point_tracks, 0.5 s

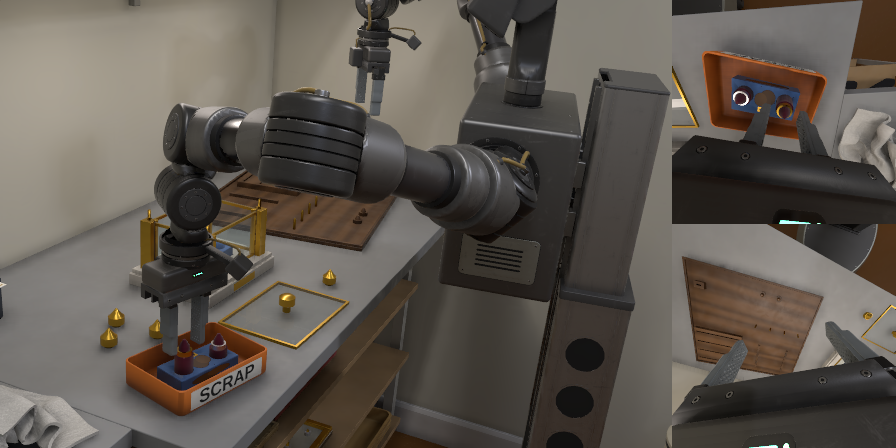R 66 -254 1670, -8 93 35, 22 36 -91, 110. L -208 158 1090, -9 93 35, -64 22 -74, 38. Base. Camera 1423, 8 -93 -35
0: (372.1, 44.3, 1.629)
1: (358.6, 95.6, 1.729)
2: (374.6, 109.1, 1.611)
10: (184.9, 257.9, 1.048)
11: (166.3, 345.2, 1.069)
12: (199.2, 331.5, 1.111)
base: (0.000, 0.000, 0.000)

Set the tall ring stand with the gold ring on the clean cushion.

0: (372.2, 44.3, 1.629)
1: (358.7, 95.7, 1.729)
2: (374.7, 109.1, 1.611)
10: (185.0, 277.2, 1.058)
11: (166.4, 363.2, 1.079)
12: (199.0, 349.0, 1.121)
